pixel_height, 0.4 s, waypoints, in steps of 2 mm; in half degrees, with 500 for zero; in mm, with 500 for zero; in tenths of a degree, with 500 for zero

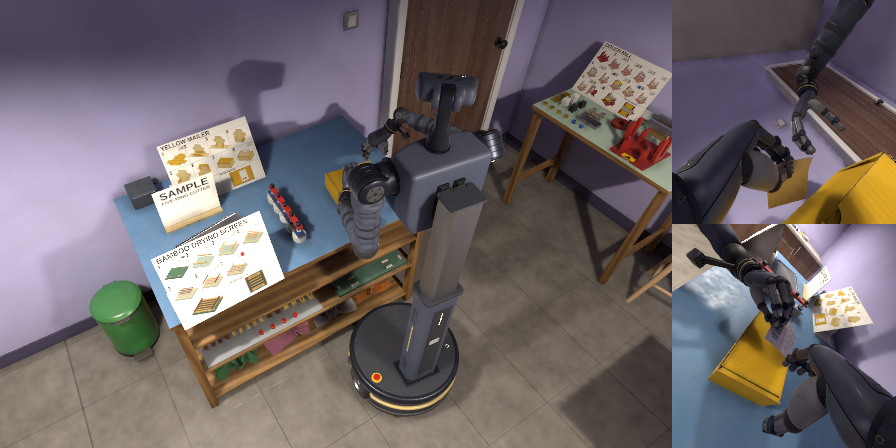R 183 1418 1723, -4 99 9, -94 0 -33, 80, tips 15 -1 125, 21 95 126, 4 94 125, -13 95 122, -28 95 107. L 93 1424 1625, 12 35 93, -16 93 -33, 0, tips 15 -40 123, 21 -51 125, 5 -52 124, -12 -49 121, -28 -49 109. Base. Camera 2397, 0 74 67, 100 0 0

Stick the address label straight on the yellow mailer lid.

R375154489500501500499t500500500i500500500r500500500l500500500 L356169486511505476501t503491497i499506498m500503498r500499500l500500500 B500500500
